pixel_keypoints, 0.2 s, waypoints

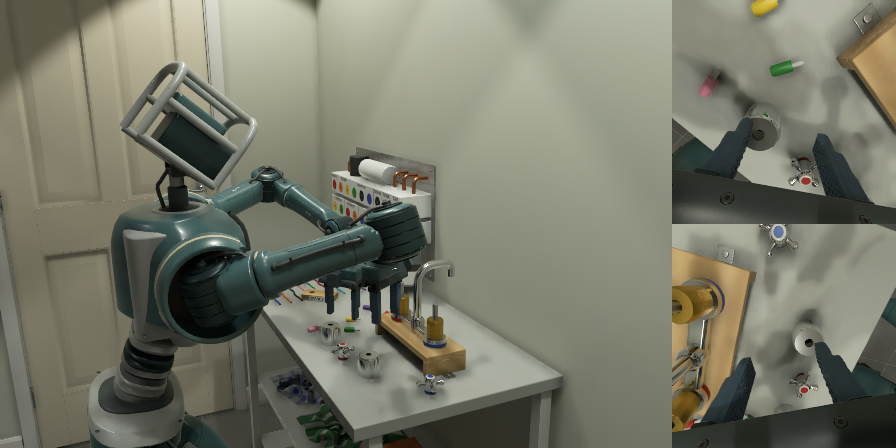R 109 195 1300, 4 97 24, -63 21 -75, 61. L 17 216 1470, 3 97 24, 84 11 -54, 61. Base. Camera 1444, -3 -97 -24

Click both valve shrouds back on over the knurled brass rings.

R537581504546649506529669500 L494566500510637503480631497 B500500500
